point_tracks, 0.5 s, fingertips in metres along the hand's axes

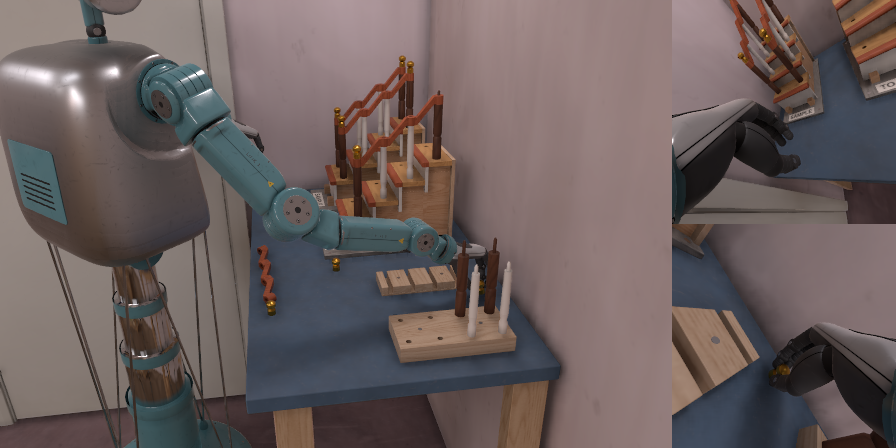R 326 139 1325, 37 85 37, 84 -48 26, 11, tips 15 33 124, 24 57 125, 6 61 125. L -251 -181 1691, 9 89 45, -79 34 -51, 25, tips 15 -27 124, 24 -66 125, 6 -67 125. Base. Camera 1597, -4 -91 -42
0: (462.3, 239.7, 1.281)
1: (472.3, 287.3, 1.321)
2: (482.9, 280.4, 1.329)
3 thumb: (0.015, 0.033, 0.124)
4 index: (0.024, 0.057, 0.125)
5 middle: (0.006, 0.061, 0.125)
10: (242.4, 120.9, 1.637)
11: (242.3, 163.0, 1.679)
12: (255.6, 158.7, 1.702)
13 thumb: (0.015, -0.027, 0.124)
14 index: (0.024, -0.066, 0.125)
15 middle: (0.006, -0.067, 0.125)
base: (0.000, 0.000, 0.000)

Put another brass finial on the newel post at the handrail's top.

0: (459.0, 198.4, 1.274)
1: (471.2, 246.2, 1.317)
2: (477.9, 241.8, 1.322)
3 thumb: (0.016, 0.042, 0.121)
4 index: (0.023, 0.054, 0.125)
5 middle: (0.006, 0.058, 0.124)
10: (242.3, 120.9, 1.637)
11: (242.2, 163.0, 1.679)
12: (255.6, 158.6, 1.702)
14 index: (0.023, -0.066, 0.125)
